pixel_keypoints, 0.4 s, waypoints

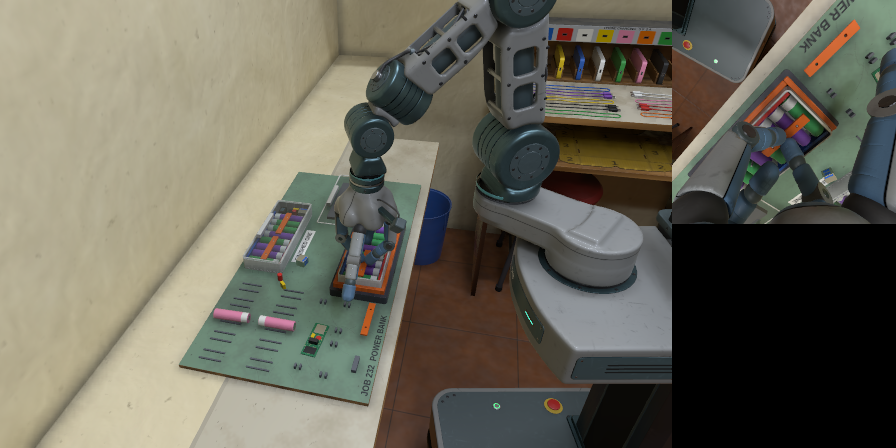R 53 61 973, 1 80 60, -97 -15 21, 0, tips 0 -10 157, 126 0 136, 0 7 157, -20 0 125. Base. Camera 686, -3 -81 -59

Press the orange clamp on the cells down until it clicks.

R529474506532552506522550506t500501500i500500500m500496497r500500500 B500500500
